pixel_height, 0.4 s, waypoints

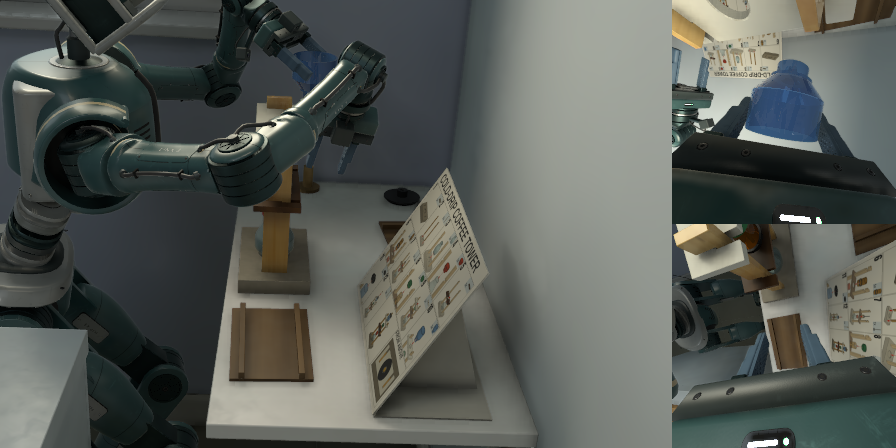R 20 576 1485, -22 92 32, 98 19 11, 45. L -6 483 1747, 76 54 -38, 45 -1 89, 84. Base. Camera 890, 3 42 91, 100 -6 0

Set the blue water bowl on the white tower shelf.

R326162314 L288080393499530500496
